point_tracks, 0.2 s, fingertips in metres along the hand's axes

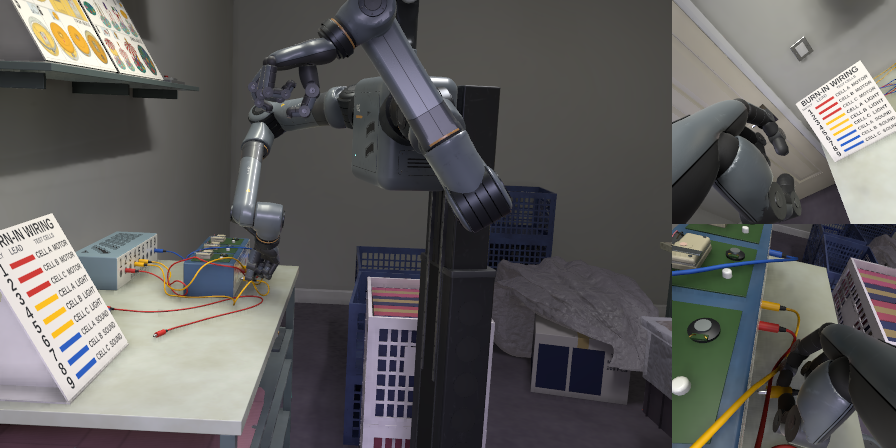R -229 155 1888, -42 90 10, 31 4 95, 0, tips 15 34 108, 25 54 109, 6 45 63, -14 43 56. L -92 -172 1121, -24 96 13, 97 22 14, 10, tips 18 -28 107, 26 -65 109, 6 -44 75, -13 -40 67. Base. Camera 1307, 4 -99 -16
0: (267.8, 240.5, 1.876)
1: (247.9, 281.0, 1.879)
2: (251.0, 280.7, 1.898)
3 thumb: (0.015, 0.034, 0.108)
4 index: (0.025, 0.054, 0.109)
5 middle: (0.006, 0.045, 0.063)
6 ring: (-0.014, 0.043, 0.056)
10: (294.4, 39.3, 1.105)
11: (286.3, 116.9, 1.123)
12: (267.8, 112.3, 1.119)
13 thumb: (0.018, -0.028, 0.107)
14 index: (0.026, -0.065, 0.109)
15 middle: (0.006, -0.044, 0.075)
16 ring: (-0.013, -0.040, 0.067)
base: (0.000, 0.000, 0.000)

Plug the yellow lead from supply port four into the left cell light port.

0: (267.2, 240.7, 1.875)
1: (246.9, 280.9, 1.879)
2: (250.3, 280.7, 1.898)
3 thumb: (0.018, 0.045, 0.103)
4 index: (0.024, 0.044, 0.104)
5 middle: (0.006, 0.045, 0.064)
6 ring: (-0.013, 0.043, 0.056)
10: (294.4, 39.3, 1.105)
11: (286.3, 116.9, 1.123)
12: (267.7, 112.3, 1.119)
13 thumb: (0.017, -0.028, 0.107)
14 index: (0.025, -0.065, 0.108)
15 middle: (0.006, -0.044, 0.074)
16 ring: (-0.013, -0.040, 0.066)
